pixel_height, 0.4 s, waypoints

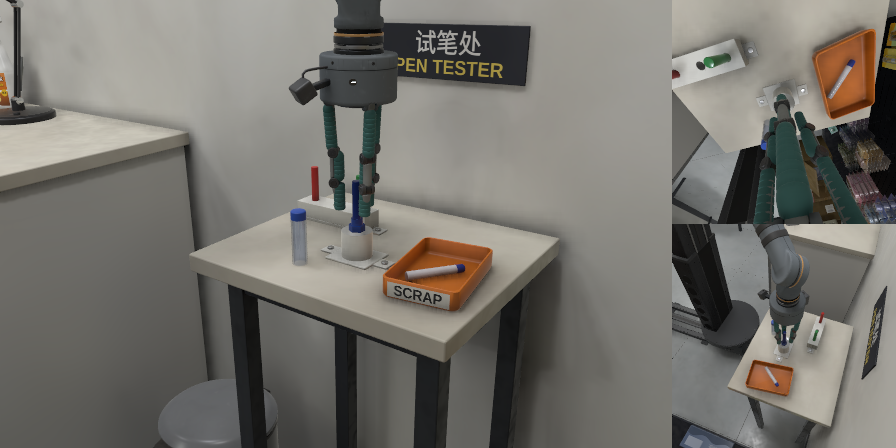R 26 277 825, -1 100 0, 99 1 -17, 34. Camera 362, -1 35 94, 100 2 0

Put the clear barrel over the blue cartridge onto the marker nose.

R357176119500500500500
